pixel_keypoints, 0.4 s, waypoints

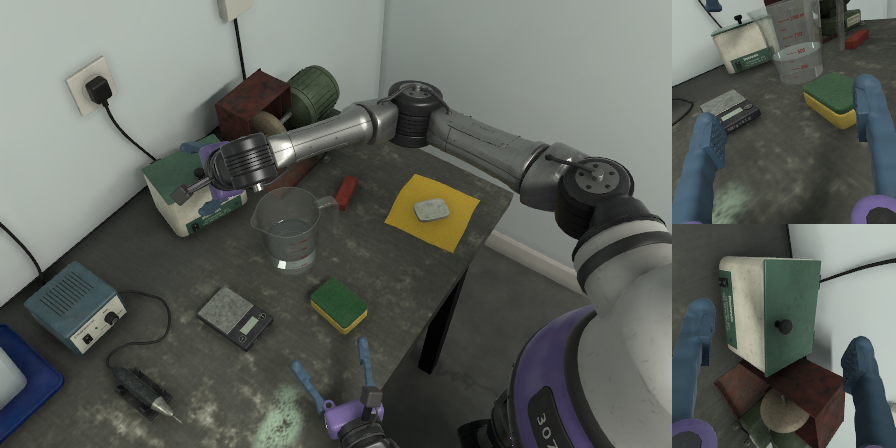R -242 -80 1017, -55 5 83, -26 -96 -11, 100. L -9 219 946, -36 -73 59, 93 -28 22, 100. Camera 970, 0 -61 -79

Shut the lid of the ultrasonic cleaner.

R389415495372480495354381498 L521798500
